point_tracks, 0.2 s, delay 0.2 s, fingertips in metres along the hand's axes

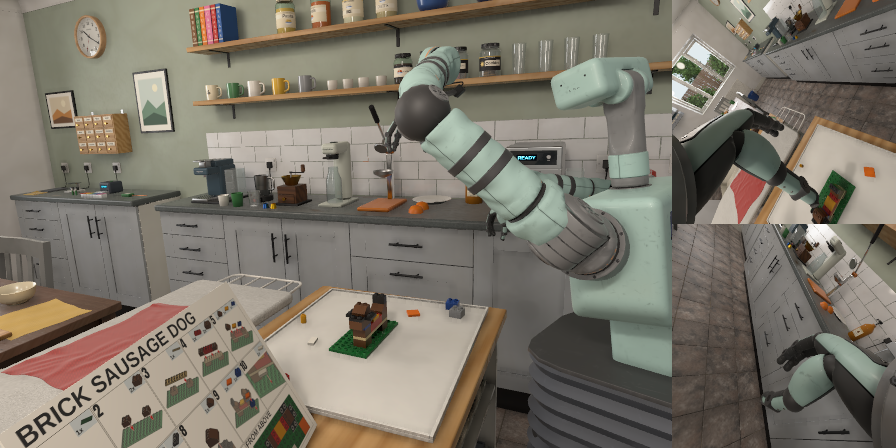R 501 34 1486, 3 97 24, -31 -22 93, 40, tips 13 13 104, 20 66 105, 5 66 105. L 172 -180 1134, 5 97 22, 68 13 -72, 81, tips 13 10 103, 18 -89 104, 3 -90 105. Base. Camera 1385, -6 -97 -22
0: (498.0, 195.9, 1.457)
1: (502.1, 236.2, 1.458)
2: (490.1, 231.5, 1.514)
3 thumb: (0.013, 0.013, 0.104)
4 index: (0.020, 0.066, 0.105)
5 middle: (0.005, 0.066, 0.105)
10: (406.6, 94.8, 1.107)
11: (424.9, 147.3, 1.097)
12: (391.3, 146.8, 1.170)
13 thumb: (0.013, 0.010, 0.103)
14 index: (0.018, -0.089, 0.104)
15 middle: (0.003, -0.090, 0.105)
base: (0.000, 0.000, 0.000)

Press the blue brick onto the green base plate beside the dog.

0: (497.4, 195.9, 1.456)
1: (501.5, 236.2, 1.457)
2: (489.5, 231.5, 1.513)
3 thumb: (0.012, 0.013, 0.104)
10: (405.3, 95.2, 1.106)
11: (423.8, 147.7, 1.096)
12: (390.2, 147.2, 1.168)
base: (0.000, -0.004, -0.015)
